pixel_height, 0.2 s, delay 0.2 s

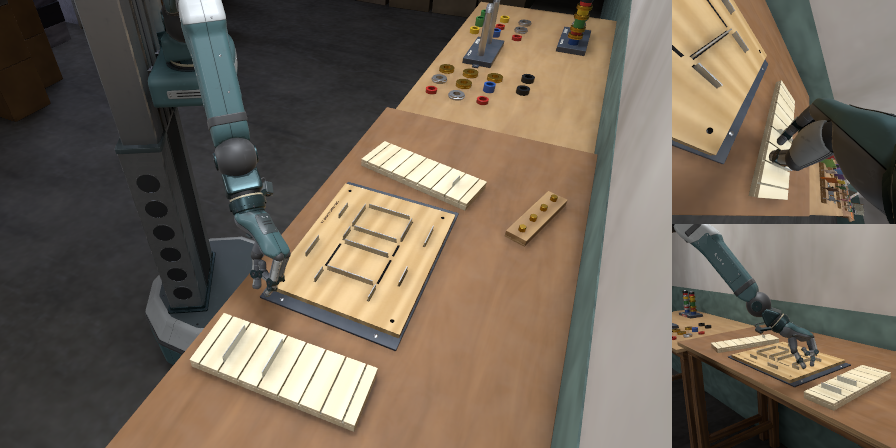R -135 689 606, -23 91 -35, 74 -7 -67, 4, tips 15 33 125, 15 61 126, 6 43 74. Base. Camera 769, 0 66 75, 100 0 0

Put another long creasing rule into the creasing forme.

R236319073498505504499t500500500i500500500m500500500 B500500500
